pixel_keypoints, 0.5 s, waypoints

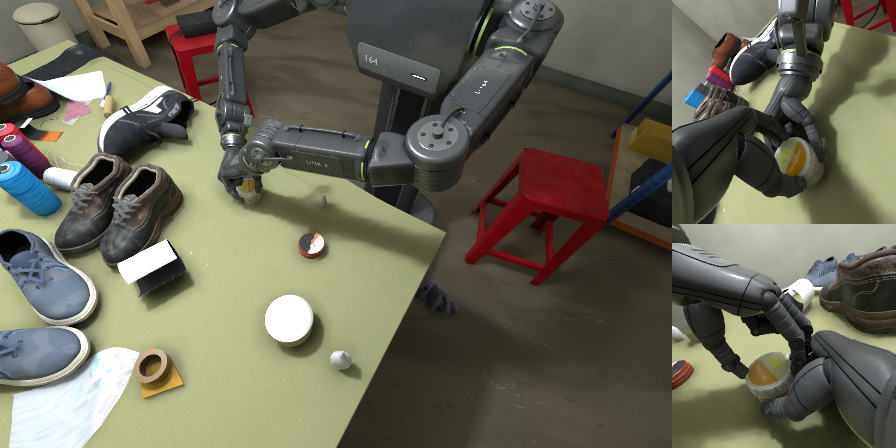R -220 -78 775, 58 80 16, -69 59 -42, 27, tips 13 10 105, 13 62 105, 5 38 53, -8 36 47, -19 35 43. L -213 -93 749, -5 56 83, 91 37 -19, 45, tips 13 -10 104, 20 -68 105, 5 -68 105, -8 -33 53, -18 -33 48. Camera 624, 4 -56 -83

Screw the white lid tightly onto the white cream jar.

R380391500416447496405457504t503538488i505465486m500500500r500499500l500500500 L400385503416450498404433507t502465490i498518497m499516496r500500497l501500497
